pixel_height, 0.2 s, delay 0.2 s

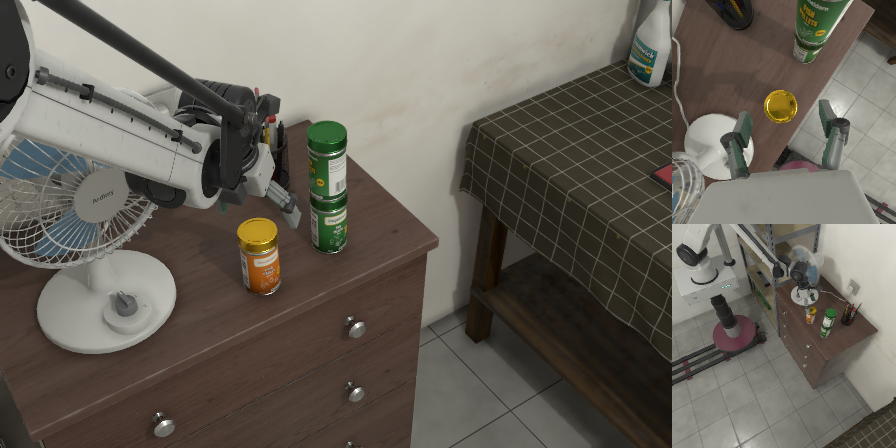R -121 798 914, 11 93 34, 96 0 -29, 95. Camera 955, -1 67 74, 100 1 0

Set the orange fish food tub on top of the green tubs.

R251215154500500500500
